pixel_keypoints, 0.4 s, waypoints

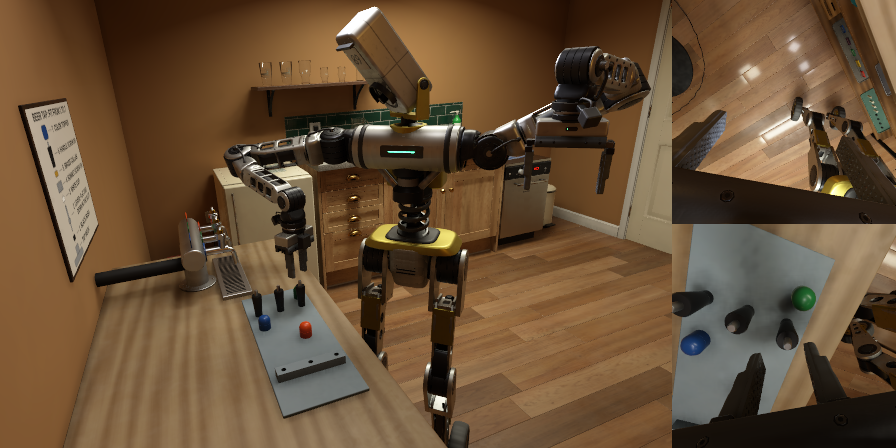R -109 131 1182, 5 94 34, 58 -30 75, 40. L 426 -74 786, 5 94 34, -91 -10 40, 110. Base. Camera 641, -5 -94 -34

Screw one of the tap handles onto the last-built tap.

R460539521 B500500500
